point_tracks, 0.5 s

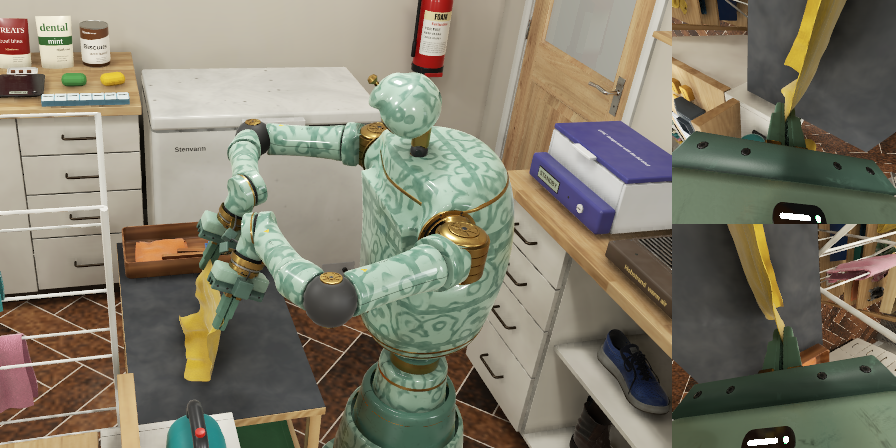R -295 90 1754, -49 78 38, -83 -30 -47, 2. L -236 202 1575, -41 90 17, 84 29 46, 2. Base. Camera 1132, 8 -86 -50
0: (228.4, 221.3, 1.708)
1: (209.4, 264.1, 1.759)
2: (200.7, 261.5, 1.748)
10: (242.0, 269.7, 1.555)
11: (224.0, 323.2, 1.580)
12: (214.3, 320.7, 1.570)
base: (0.000, 0.000, 0.000)

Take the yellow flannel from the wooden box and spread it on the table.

0: (246.1, 234.3, 1.741)
1: (225.6, 276.0, 1.788)
2: (217.7, 273.5, 1.779)
10: (261.9, 284.4, 1.583)
11: (242.0, 335.8, 1.609)
12: (233.5, 333.4, 1.600)
